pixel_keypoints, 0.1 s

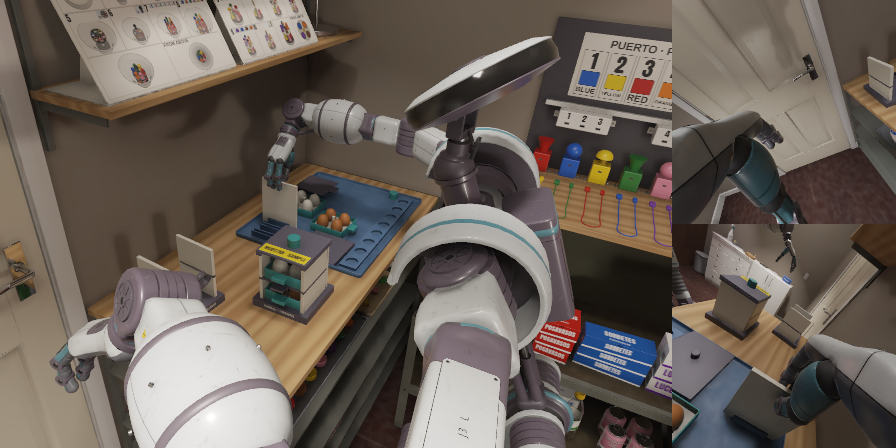R -193 -138 1712, -11 90 41, -44 32 -84, 10, tips 22 42 153, 29 72 155, 6 73 155. L -338 253 769, -6 86 51, 96 20 -22, 119, tips 22 14 152, 30 -130 154, 6 -130 154. Base. Camera 931, 5 -86 -51

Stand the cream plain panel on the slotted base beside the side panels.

R446388500445438497442439502t500504500i501496500m500495500 B500500500
